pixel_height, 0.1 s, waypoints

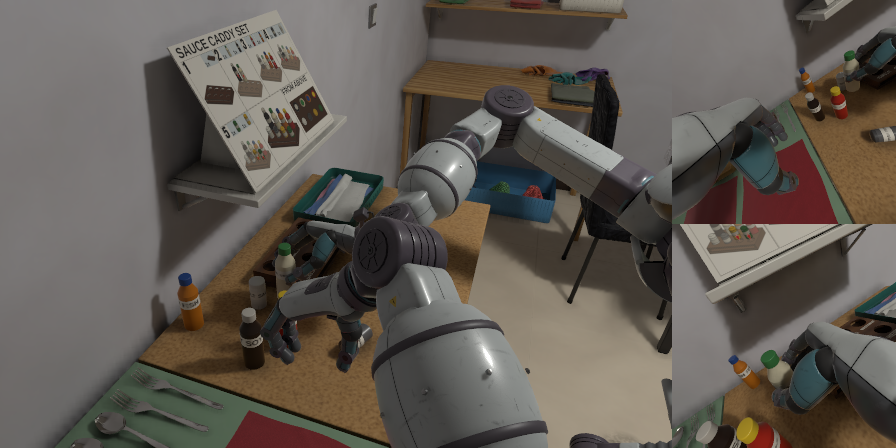R -102 639 833, -73 57 -37, -46 -1 89, 35, tips 21 29 153, 30 84 154, 6 86 154. L -27 556 521, 0 100 0, 94 0 -35, 61, tips 21 -17 153, 30 -99 155, 6 -99 155. Base. Camera 768, 0 53 85, 100 0 0

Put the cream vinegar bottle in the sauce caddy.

R293243144499502500486t502520495i499486496m500494498 L316351212t500500500i500500500m500500500 B500501500
